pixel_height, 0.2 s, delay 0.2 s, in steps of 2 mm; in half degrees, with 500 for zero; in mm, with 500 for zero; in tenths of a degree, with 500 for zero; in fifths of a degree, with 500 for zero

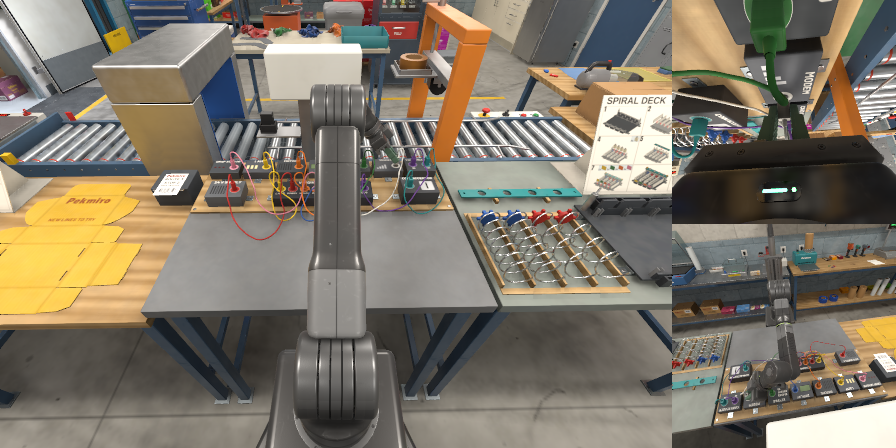R 198 530 849, 64 77 1, -2 0 100, 17. Base. Head 0 45. Camera 1452, 0 71 71, 100 0 0

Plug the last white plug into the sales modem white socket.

R393161453500500500483 B500500500
